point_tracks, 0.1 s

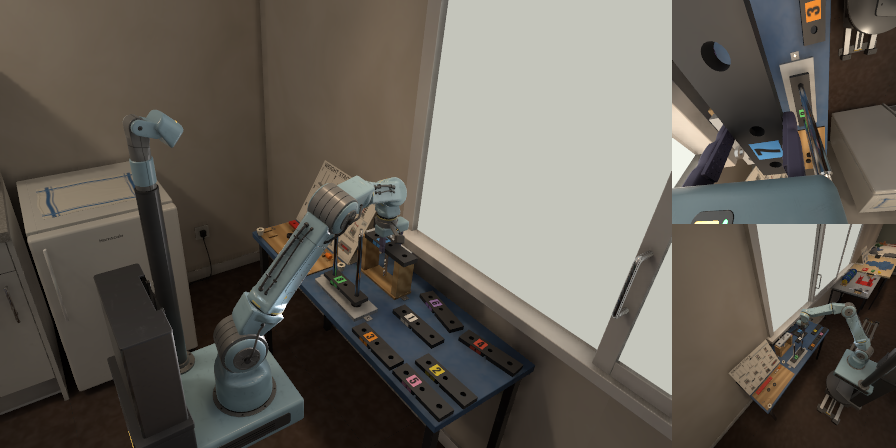R 150 75 1523, -4 87 50, -84 24 -49, 55. Base. Camera 1108, 3 -86 -50
0: (386.2, 213.5, 1.464)
1: (391.9, 243.8, 1.541)
2: (373.1, 250.1, 1.505)
base: (0.000, 0.000, 0.000)

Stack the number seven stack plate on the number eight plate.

0: (376.8, 198.3, 1.476)
1: (381.9, 229.3, 1.552)
2: (365.6, 234.6, 1.521)
